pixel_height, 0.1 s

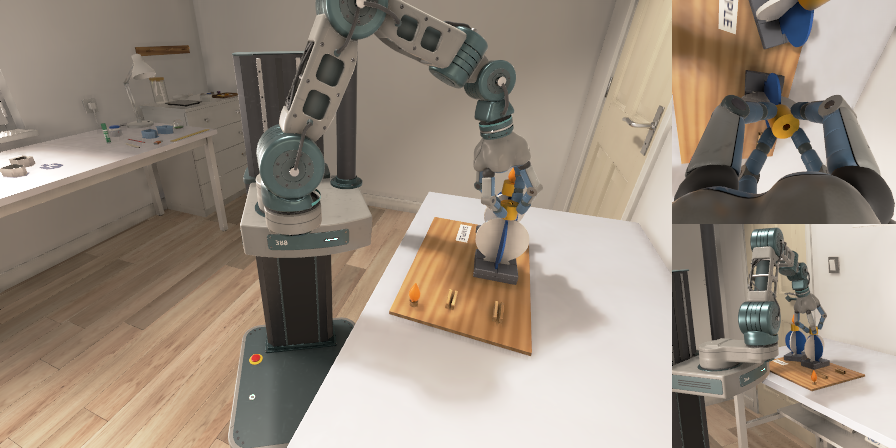R 365 323 682, 33 94 -5, 53 -23 -81, 33, tips 0 -26 157, 26 0 157, 0 27 157, -27 0 157. Base. Camera 503, -1 47 88, 100 1 0

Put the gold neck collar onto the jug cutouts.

R507205175500500500485t500508497i489500495m500488495r512500495 B500500500
